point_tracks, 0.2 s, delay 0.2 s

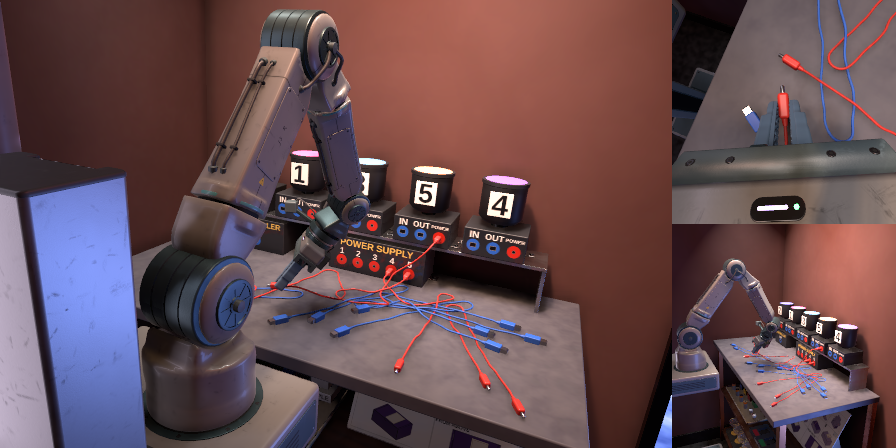R -115 124 1018, -63 74 22, -2 -30 95, 12. Base. Camera 502, 6 -95 -30
0: (316.0, 239.6, 0.992)
1: (280.2, 284.2, 1.003)
2: (281.6, 278.0, 1.033)
base: (0.000, 0.000, 0.000)

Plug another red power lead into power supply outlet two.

0: (327.6, 237.3, 0.993)
1: (294.1, 274.5, 1.041)
2: (298.6, 271.5, 1.058)
